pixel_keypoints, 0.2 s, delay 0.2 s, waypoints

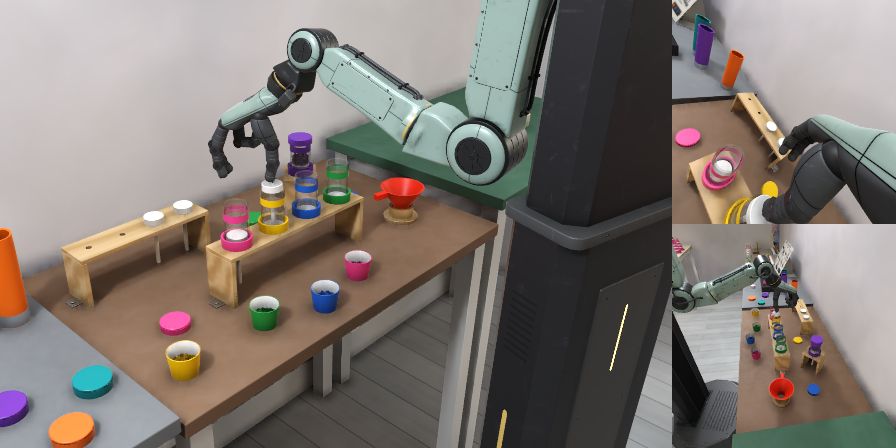R -166 -101 1294, -2 88 47, -96 -15 25, 70, tips 19 11 149, 31 100 150, 8 101 150, -13 48 80. Camera 733, 2 -88 -47

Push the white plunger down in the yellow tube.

R409365518435459517389448518t500500500i500500500m500500500r500500499
